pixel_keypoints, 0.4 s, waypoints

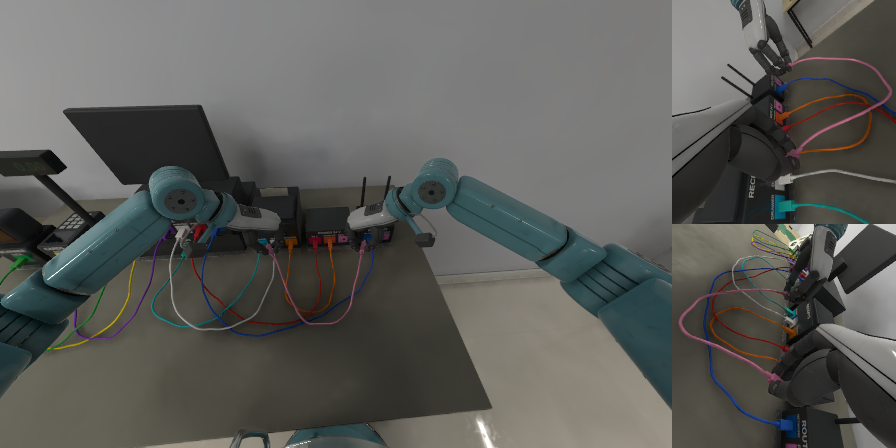R 62 52 528, 1 67 74, -96 -21 20, 6, tips 15 35 124, 22 56 125, 4 57 125. L -153 57 520, -2 67 74, -89 33 -32, 6, tips 16 -36 124, 21 -57 125, 4 -56 125. Base. Head 0 46. Camera 519, 0 -70 -72

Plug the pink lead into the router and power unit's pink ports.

R557487589552535580545536570t502518494i499489496m500493497 L492491573489541567497540556t502483494i499510496m500507497 B500500500 E500500
